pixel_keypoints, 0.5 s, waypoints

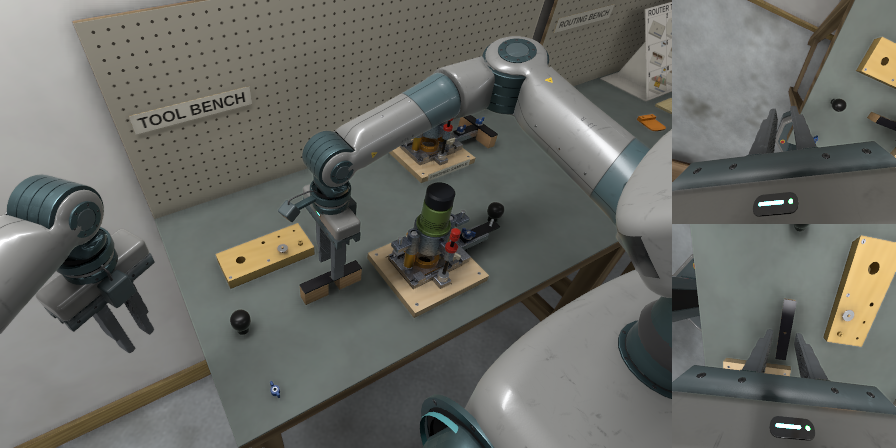R -10 80 868, 0 70 71, -49 -62 61, 41. L -305 168 662, 0 70 71, 52 -61 60, 26. Base. Camera 761, 0 -70 -71

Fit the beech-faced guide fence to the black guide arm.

R495514534501589531488558530 L271591501 B500500500
